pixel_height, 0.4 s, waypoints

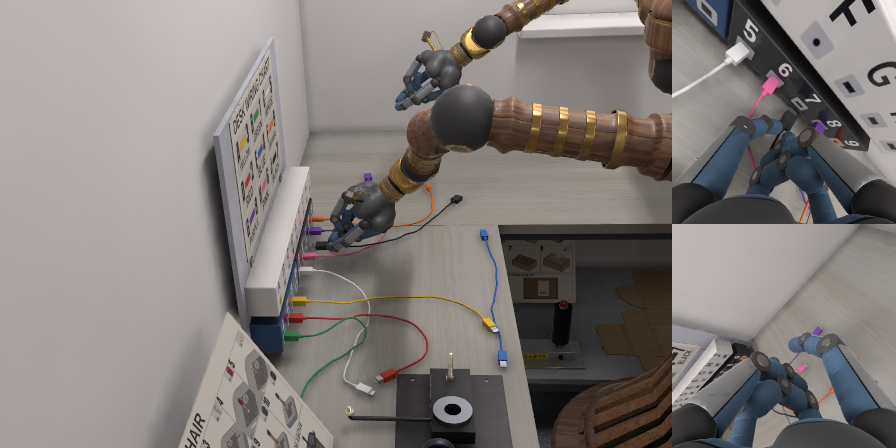R 130 717 1915, -77 63 8, 62 78 -7, 0, tips 0 26 137, 22 0 179, 0 -26 94, -23 1 179. L -61 905 1536, -72 69 6, -69 -73 5, 0, tips 0 -26 137, 13 -4 177, 0 26 94, -13 -4 176. Base. Camera 962, -3 49 87, 100 6 0

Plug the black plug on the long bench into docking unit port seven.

R400101244t500508484i500500499m500501516r499501500 L330240056500500500500t500493485i480500487m500499516r520501487 B500500500
